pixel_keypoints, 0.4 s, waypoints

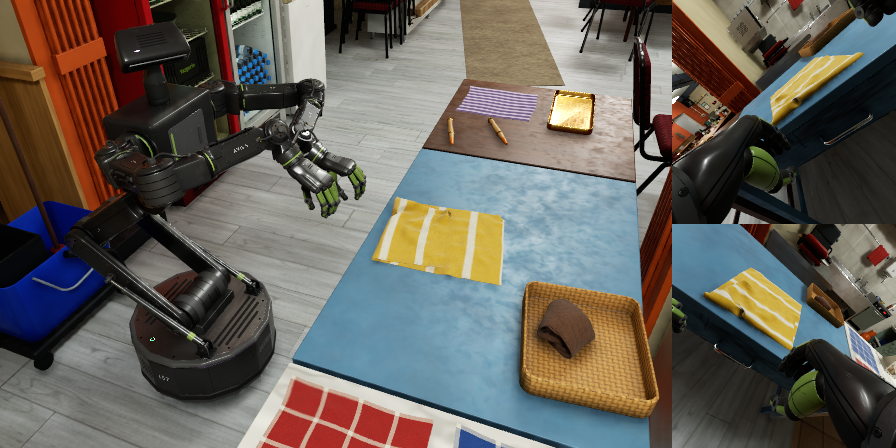R -39 -44 1393, 6 82 57, 92 18 -36, 36, tips 15 21 124, 21 72 125, 4 72 125, -12 72 122, -28 75 109. L 42 -83 1591, 35 83 44, -86 10 50, 25, tips 15 -28 124, 21 -67 126, 4 -69 126, -12 -69 122, -28 -71 109. Base. Camera 1661, -3 -82 -58

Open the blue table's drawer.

R477426420468488426492496424t500500500i500500500m500501500r500500500l500499500 L486470475507523464520514456t500502500i500499500m500500500r500500500l500500500 B500500500
